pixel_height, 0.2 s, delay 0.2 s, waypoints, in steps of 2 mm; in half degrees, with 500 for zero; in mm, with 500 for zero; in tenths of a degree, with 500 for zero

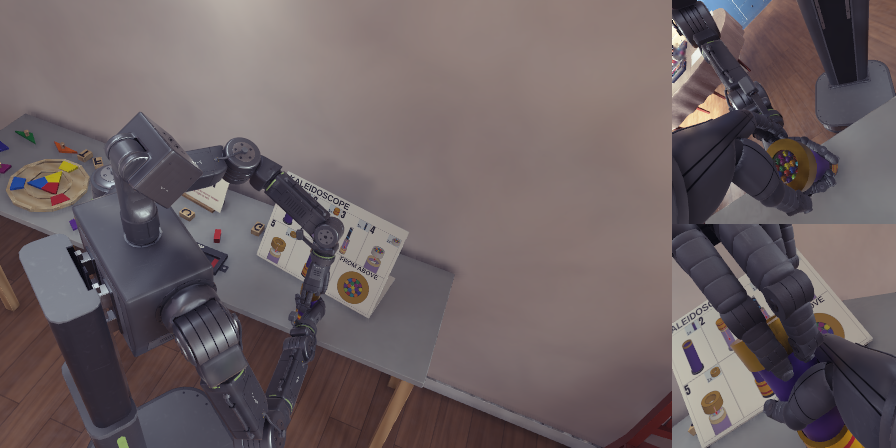R 89 1274 925, -42 26 87, 90 -4 44, 11, tips 13 17 103, 17 45 103, 4 37 101, -10 42 101, -20 53 92. L 98 1209 894, 5 97 24, 25 -25 93, 67, tips 11 0 105, 20 -79 105, 4 -79 105, -8 -36 48, -19 -35 44. Base. Camera 2128, 10 72 69, 99 -14 0

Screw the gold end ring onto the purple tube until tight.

R304294425498500502489t500522495i500494499m500500500r501495498l487496499 L310289460501379502502t501501500i500500500m500499500r500501505l501501503 B500500500
